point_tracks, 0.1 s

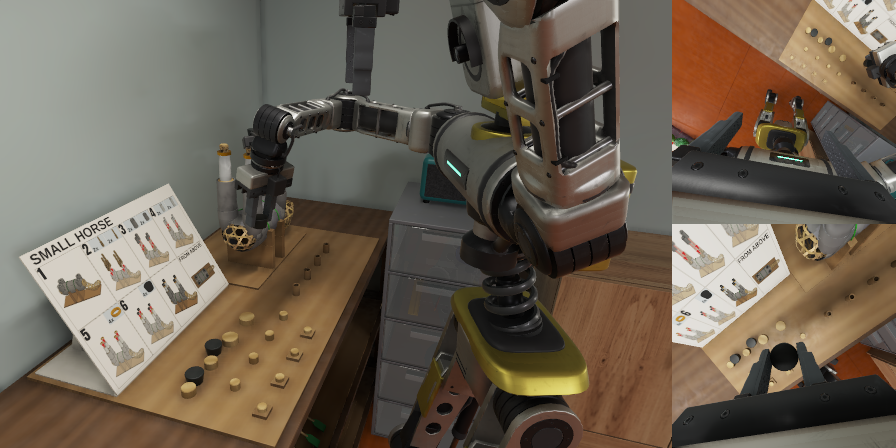R -161 -14 970, -22 82 53, 66 -27 70, 35. L 27 -186 595, -3 92 40, -5 -40 91, 110. Base. Camera 648, 3 -92 -40
0: (265.9, 165.5, 0.906)
1: (247.7, 220.0, 0.950)
2: (268.0, 213.1, 0.989)
10: (361.2, -27.8, 0.547)
11: (351.9, 72.6, 0.655)
12: (361.0, 84.4, 0.536)
base: (0.000, 0.000, 0.000)

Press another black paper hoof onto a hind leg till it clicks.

0: (259.6, 142.9, 0.928)
1: (242.6, 197.7, 0.970)
2: (259.7, 191.2, 1.009)
10: (361.2, -27.7, 0.548)
11: (351.9, 72.7, 0.655)
12: (361.0, 84.4, 0.536)
